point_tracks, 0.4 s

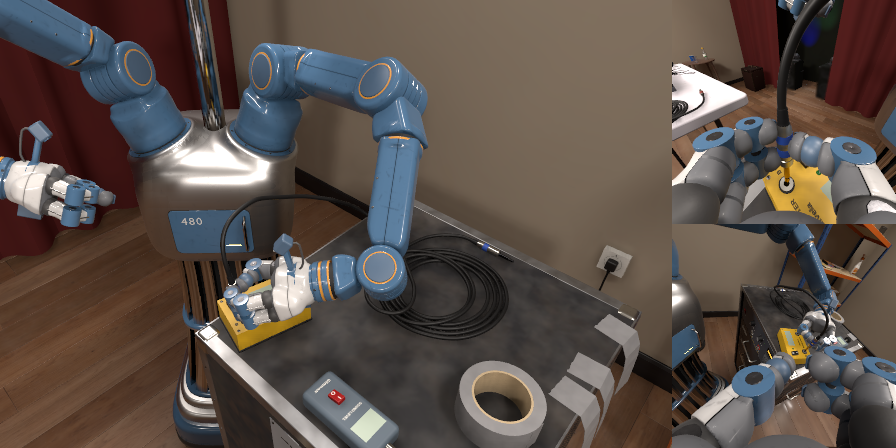R -353 -39 748, 92 20 34, 27 33 -90, 6, tips 0 -1 114, 15 28 95, -15 28 95. L -146 103 758, -98 14 15, 3 -62 78, 6, tips 0 15 106, 15 -14 109, -15 -14 109. Camera 656, 0 -79 -62
0: (6.4, 177.9, 0.707)
1: (99.8, 194.1, 0.760)
2: (97.0, 199.1, 0.737)
3: (0.000, -0.001, 0.114)
4: (0.015, 0.028, 0.095)
5: (-0.015, 0.028, 0.095)
10: (315.8, 281.1, 0.740)
11: (239.9, 285.0, 0.768)
12: (236.9, 297.6, 0.748)
13: (0.000, 0.015, 0.106)
14: (0.015, -0.014, 0.109)
15: (-0.015, -0.014, 0.109)

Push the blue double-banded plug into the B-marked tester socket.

0: (6.4, 177.9, 0.707)
1: (99.7, 194.1, 0.760)
2: (96.9, 199.1, 0.737)
3: (0.000, -0.001, 0.115)
4: (0.015, 0.027, 0.096)
5: (-0.015, 0.027, 0.096)
10: (317.1, 284.1, 0.744)
11: (241.2, 289.4, 0.770)
12: (239.0, 299.1, 0.754)
13: (0.000, 0.001, 0.096)
14: (0.015, 0.001, 0.097)
15: (-0.016, 0.002, 0.093)
